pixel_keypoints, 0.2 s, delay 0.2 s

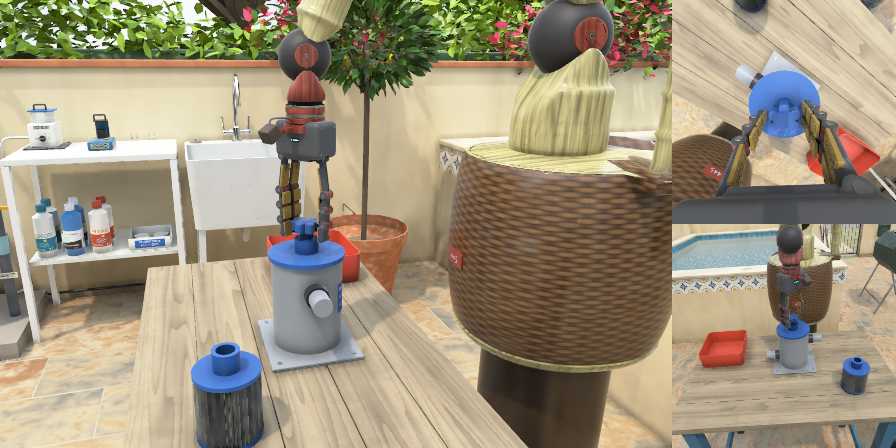R -50 4 897, 0 95 30, -80 -18 58, 58. Camera 1291, 0 -95 -30

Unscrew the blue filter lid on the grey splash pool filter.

R470399500482507508458498493
